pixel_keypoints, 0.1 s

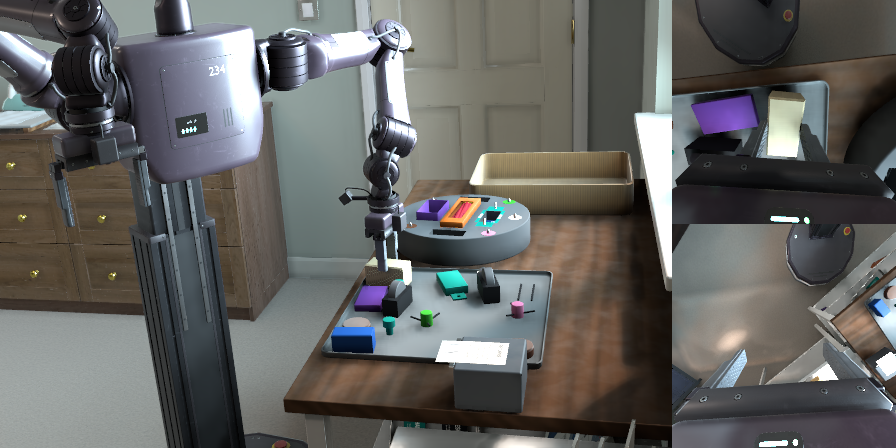R -345 -25 1309, 9 94 33, 81 -26 53, 110. L 114 82 1915, 9 94 33, 45 -33 83, 46. Base. Camera 778, -9 -94 -33

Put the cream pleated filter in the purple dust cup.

R258359500 L547475499555546497545559501 B500500500
